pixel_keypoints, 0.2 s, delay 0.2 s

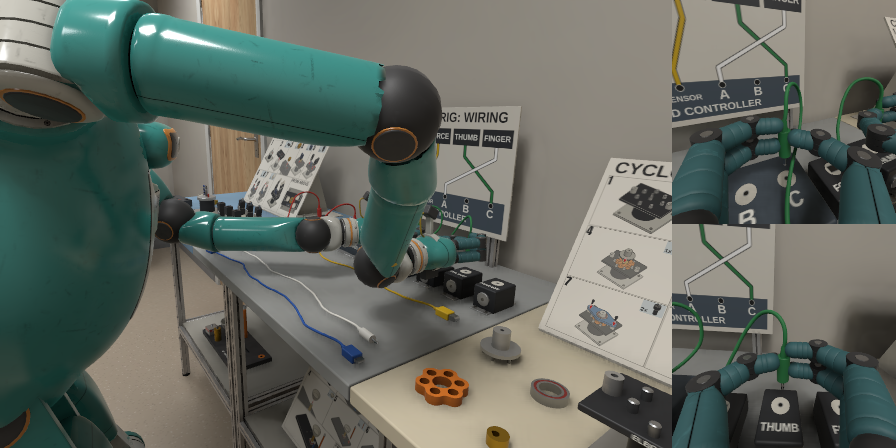R 258 33 788, 83 -14 54, 56 10 -82, 5, tips 0 -12 128, 12 9 130, -12 10 130. L 182 6 896, 97 -7 22, 23 34 -91, 5, tips 0 12 129, 12 -9 130, -12 -10 130. Base. Camera 1126, 1 -97 -25

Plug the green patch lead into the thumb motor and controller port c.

R589551503629533501637535507t500511493i500491495m500490495 L529516504585512506581508500t500489493i500509495m500509495
